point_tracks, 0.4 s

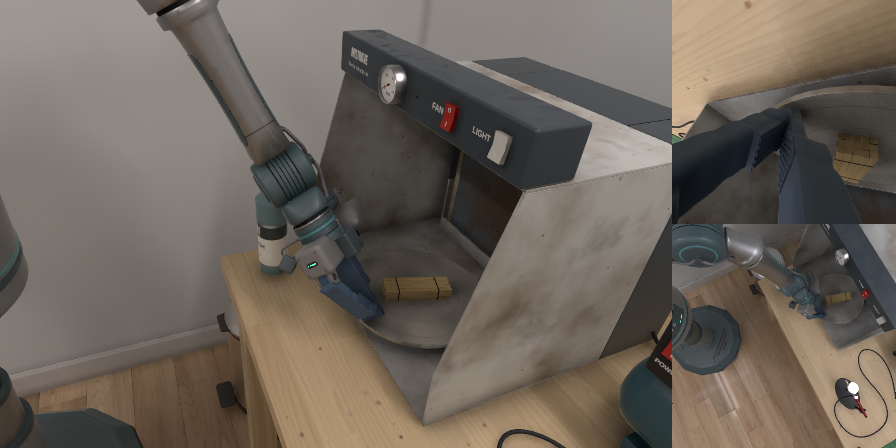R 54 137 729, 52 84 18, 37 -41 84, 0. Camera 554, 4 -84 -54
0: (329.3, 247.4, 0.707)
1: (367.9, 315.7, 0.720)
2: (371.9, 308.4, 0.737)

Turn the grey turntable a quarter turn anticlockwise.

0: (367.2, 264.6, 0.679)
1: (405.5, 336.2, 0.692)
2: (409.0, 328.2, 0.708)
